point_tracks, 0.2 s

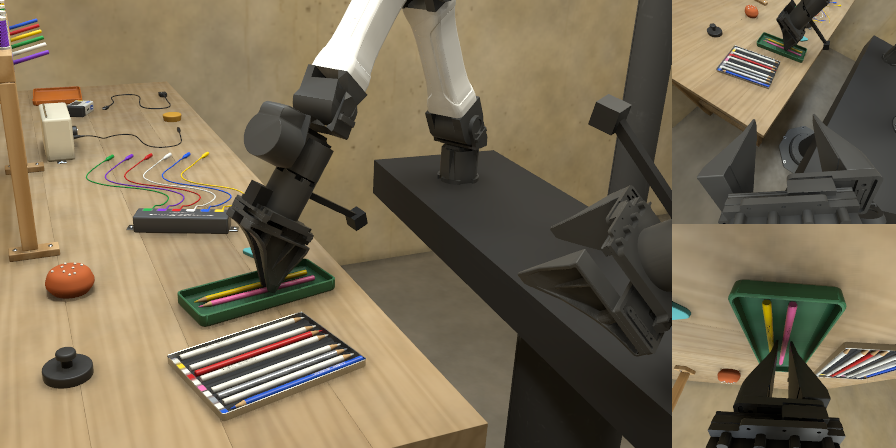R -86 77 1047, -47 88 6, 53 34 -78, 15. L 197 26 727, -57 33 75, 55 -52 65, 75. Camera 489, 2 -92 -38
0: (312.2, 201.6, 1.040)
1: (264.4, 275.7, 1.061)
2: (276.6, 286.0, 1.034)
10: (660.0, 205.3, 0.637)
11: (565.2, 223.7, 0.758)
12: (526.3, 279.6, 0.697)

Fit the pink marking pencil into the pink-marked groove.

0: (311.9, 201.6, 1.040)
1: (265.6, 277.0, 1.057)
2: (274.3, 284.4, 1.037)
